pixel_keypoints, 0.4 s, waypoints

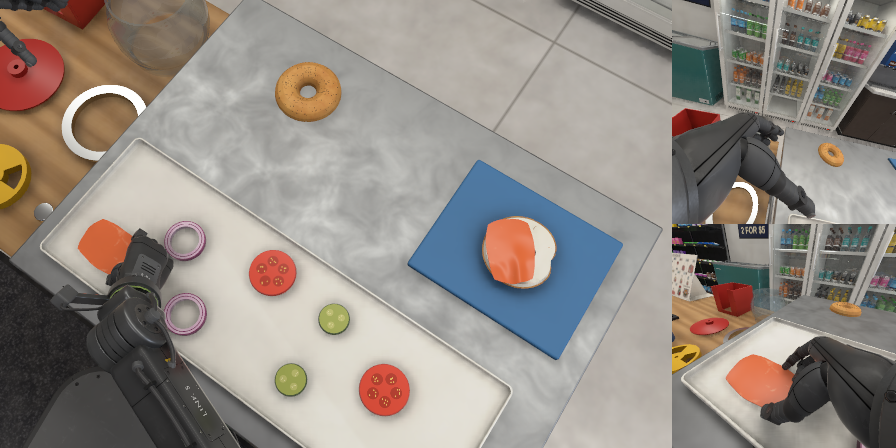R -300 49 914, -53 5 85, 42 -85 31, 35, tips 13 7 105, 13 72 106, 6 37 62, -9 34 55, -18 33 50. L -357 -240 786, 76 41 50, -19 88 -43, 81, tips 13 10 103, 18 -89 104, 3 -89 105, -11 -90 102, -24 -88 86. Base. Camera 1765, -1 -35 -94

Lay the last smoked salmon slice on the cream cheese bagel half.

R313549503282567506296533499t499514500i499489500m500500499r500500500l500500499 L122128500 B500500500
